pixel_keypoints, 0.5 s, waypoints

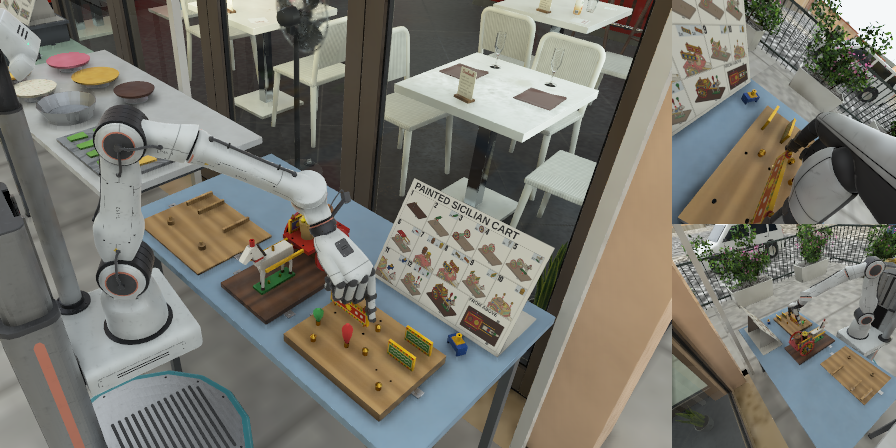R 36 186 1379, -4 81 59, 70 44 -56, 89, tips 21 -10 177, 22 138 179, 9 64 89, -14 60 80, -31 59 72. Base. Camera 1048, 3 -81 -59

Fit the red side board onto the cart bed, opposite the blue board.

R517508468498559462531581477t501516503i500490502m500500500r500501500l500500500
